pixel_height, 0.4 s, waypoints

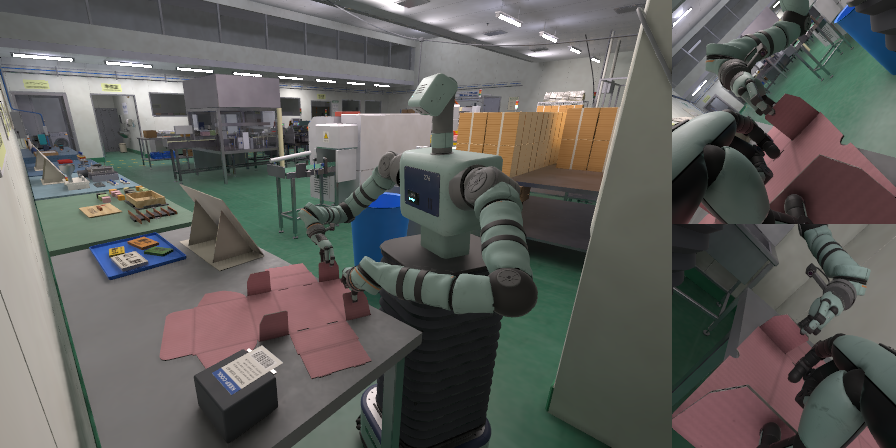R -29 479 1006, 10 96 -25, 35 -27 -90, 26, tips 13 13 90, 13 68 91, 5 37 62. L 33 481 843, -13 93 34, 34 37 -87, 24, tips 13 -16 89, 13 -67 91, 5 -37 63. Base. Camera 545, 0 31 95, 100 1 0

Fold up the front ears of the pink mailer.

R333280040465501486499t500499500i500500500m500500500 L343294032524500510506t501506502i500500500m500500500 B500500500
